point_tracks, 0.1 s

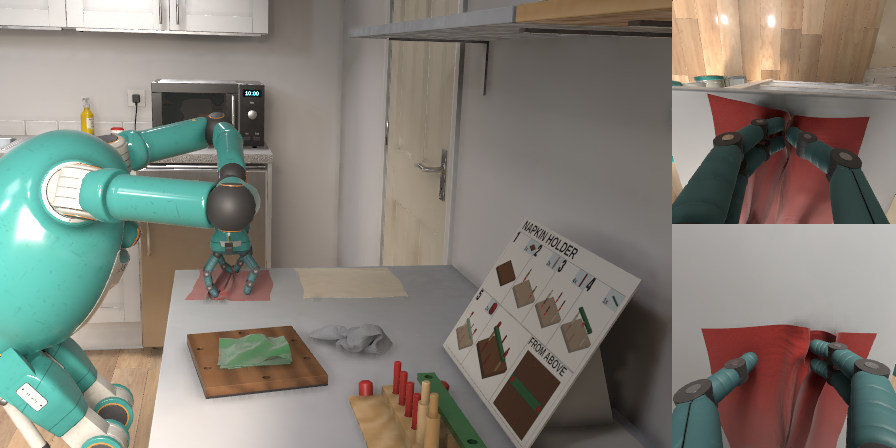R -245 152 1765, -2 97 22, -99 1 -14, 57, tips 0 -38 145, 12 36 147, -12 37 146. L -268 110 1950, -4 97 22, 99 0 16, 0, tips 0 11 145, 12 -7 146, -12 -5 147. Base. Camera 559, 3 -98 -22
0: (229.5, 238.2, 1.738)
1: (246.6, 287.7, 1.770)
2: (213.2, 288.5, 1.760)
3: (0.000, -0.038, 0.145)
4: (0.012, 0.036, 0.147)
5: (-0.012, 0.037, 0.146)
10: (231.3, 220.5, 1.923)
11: (235.0, 265.9, 1.951)
12: (227.2, 266.0, 1.948)
13: (0.000, 0.011, 0.145)
14: (0.012, -0.007, 0.146)
15: (-0.012, -0.005, 0.147)
base: (0.000, 0.000, 0.000)

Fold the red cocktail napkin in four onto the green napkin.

0: (229.3, 236.9, 1.737)
1: (246.5, 286.4, 1.770)
2: (213.2, 287.3, 1.759)
4: (0.012, 0.035, 0.147)
5: (-0.012, 0.036, 0.146)
10: (231.4, 219.3, 1.922)
11: (235.0, 264.8, 1.950)
12: (227.2, 264.8, 1.947)
13: (0.000, -0.002, 0.140)
14: (0.012, 0.003, 0.142)
15: (-0.012, 0.005, 0.142)
